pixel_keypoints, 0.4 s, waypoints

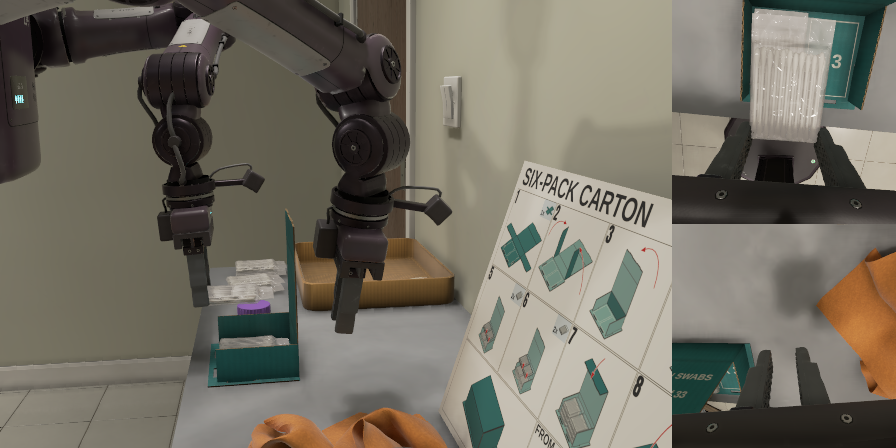R 8 108 830, -14 93 33, 14 35 -93, 21. L -184 92 977, 8 98 20, 13 19 -97, 56. Base. Camera 373, -2 -98 -19

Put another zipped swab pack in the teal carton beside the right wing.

R522493500 L353506449363653451365627450 B500500500
